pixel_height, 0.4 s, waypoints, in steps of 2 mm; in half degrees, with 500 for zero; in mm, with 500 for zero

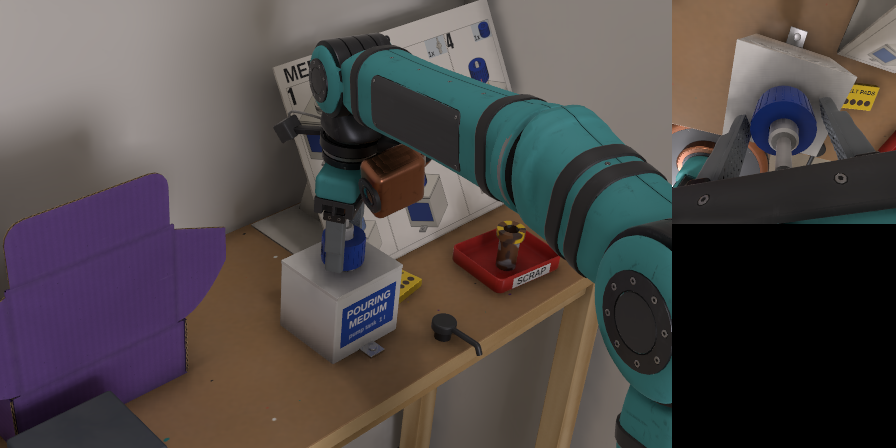R 45 713 1057, 0 100 0, 30 0 95, 66. Camera 1639, 3 54 84, 100 -5 0

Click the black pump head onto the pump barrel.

R347197496500466500500
